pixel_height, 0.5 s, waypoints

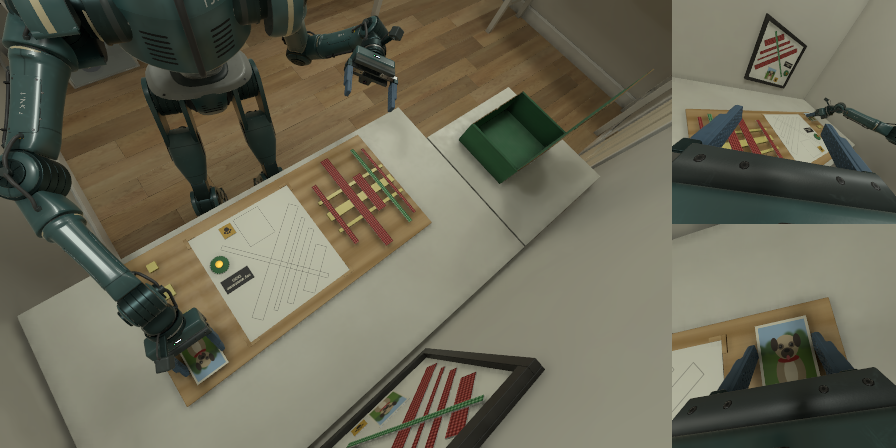R -190 771 -45, 36 81 -47, -80 0 -60, 75. L 168 562 547, -7 7 -100, -97 -26 5, 110. Base. Camera 802, 14 93 35, 99 -15 0

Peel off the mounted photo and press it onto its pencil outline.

R207332063500500500498 B500500500
